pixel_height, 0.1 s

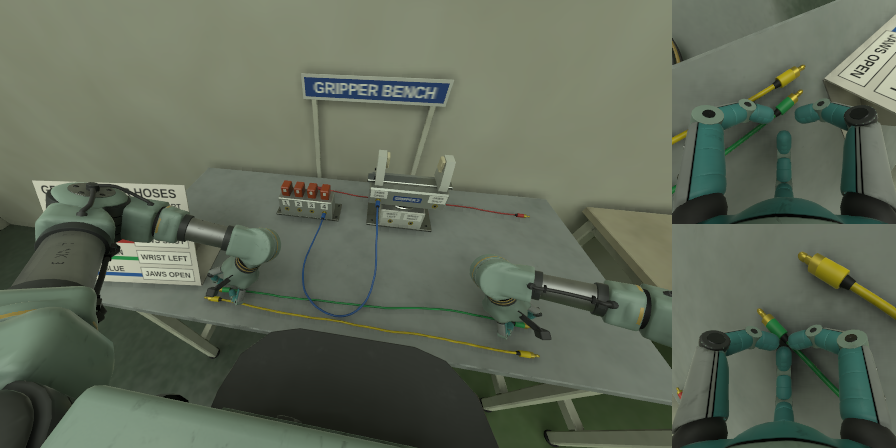R 469 615 223, 56 82 -9, -81 57 13, 10, tips 0 -15 132, 13 6 132, -8 4 132. L -306 592 312, -57 82 1, -82 -57 2, 27, tips 0 22 132, 18 -10 132, -19 -11 132. Base. Camera 623, 0 73 69, 100 0 0

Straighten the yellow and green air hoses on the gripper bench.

R511319011500500500519t500492501i505505501m488507501 L229287015500501501501t500500501i499500501m500500500 B500500500
